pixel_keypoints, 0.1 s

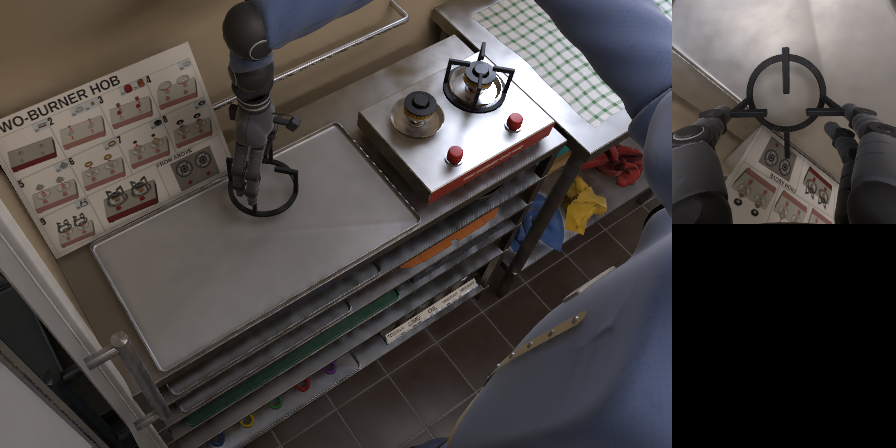R -157 -127 1367, -5 52 85, -26 81 -52, 136, tips 0 -81 178, 15 85 178, -15 70 182. Base. Camera 1229, 4 -53 -85

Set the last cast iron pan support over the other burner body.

R430326484442346483421426488t500512503i500481504m500500500 B500500500
